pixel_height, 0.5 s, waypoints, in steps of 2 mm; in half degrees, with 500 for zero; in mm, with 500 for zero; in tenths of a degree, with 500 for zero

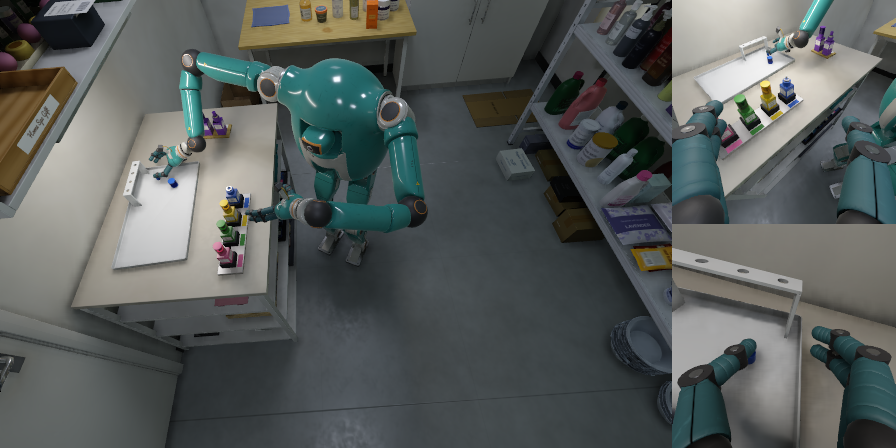R -829 985 912, -91 39 -16, -26 -23 94, 61, tips 0 -40 145, 12 38 146, -12 38 147. L -245 776 563, -71 47 53, 63 8 77, 126, tips 0 75 145, 12 -74 147, -12 -74 147. Base. Camera 1874, -4 85 52, 100 5 0

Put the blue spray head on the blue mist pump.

R153164452501500500501t500500501i500500500m500500500 L268200549
